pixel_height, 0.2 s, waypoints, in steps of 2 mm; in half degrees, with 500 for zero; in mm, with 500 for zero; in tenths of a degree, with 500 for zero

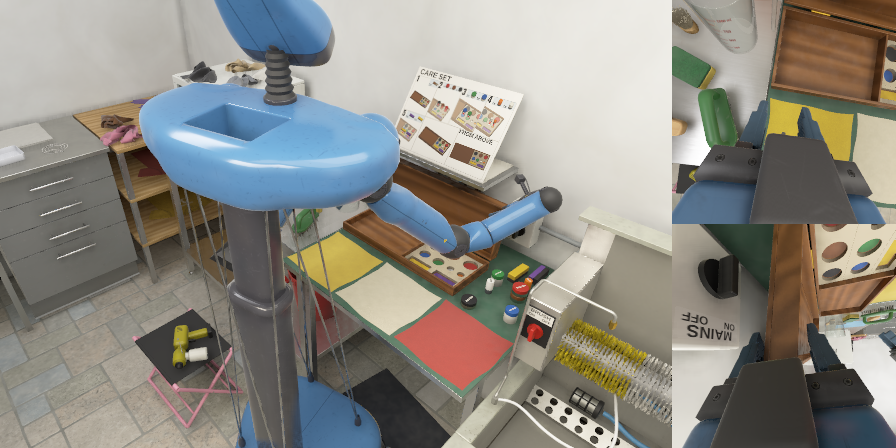R 557 876 1375, -30 65 69, -87 11 -49, 63. L -7 921 1523, 42 83 37, 67 0 -75, 44. Base. Camera 1949, 0 56 83, 100 0 0

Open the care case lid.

R501212536498500502499 L334201514 B500500500
